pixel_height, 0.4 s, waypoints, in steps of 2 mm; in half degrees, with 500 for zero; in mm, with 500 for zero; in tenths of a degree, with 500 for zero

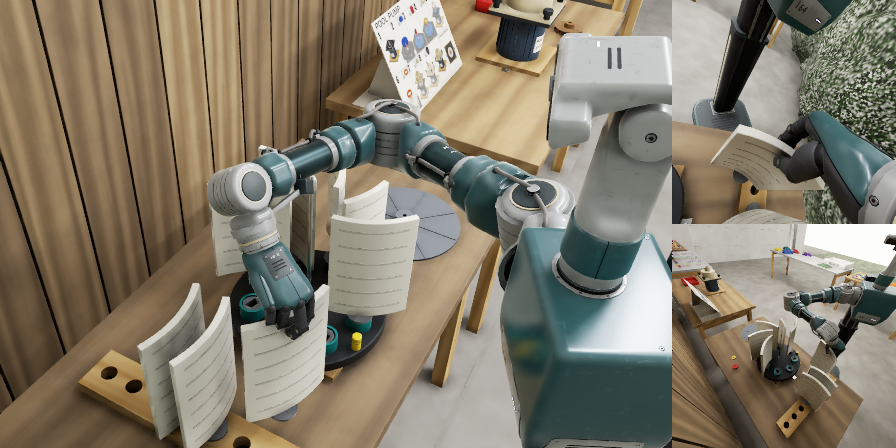R -35 796 706, 0 100 0, 62 0 -78, 5, tips 16 36 123, 23 56 125, 6 55 125, -10 42 56, -22 42 51. Base. Camera 1801, 3 64 76, 100 -4 0

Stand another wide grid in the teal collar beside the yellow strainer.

R306288510501555500495t507549466i494472484m498475483r500500500l501499501
